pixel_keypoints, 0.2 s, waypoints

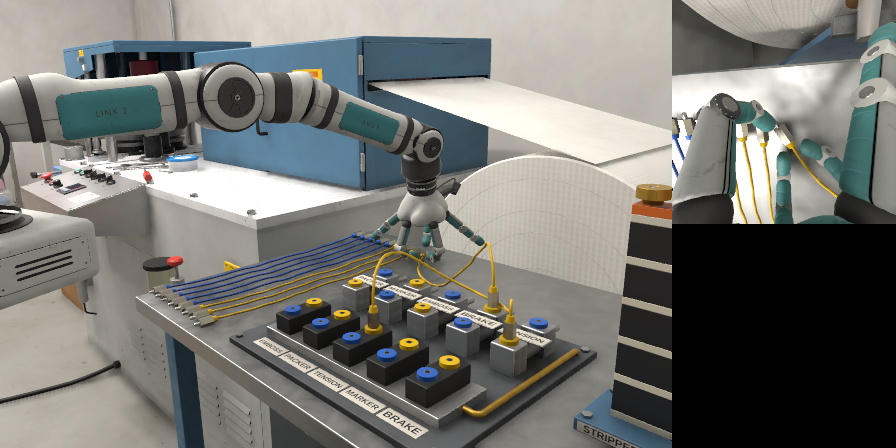R 188 62 1216, 11 87 48, -28 49 -82, 41, tips 0 -29 132, 113 -36 129, 16 23 133, -17 23 133, -113 -37 129. Base. Camera 1189, -3 -97 -26

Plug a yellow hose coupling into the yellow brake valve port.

R585470502588536496585553507t500508500i500500500m495493499r506493499l500500500 B500499500
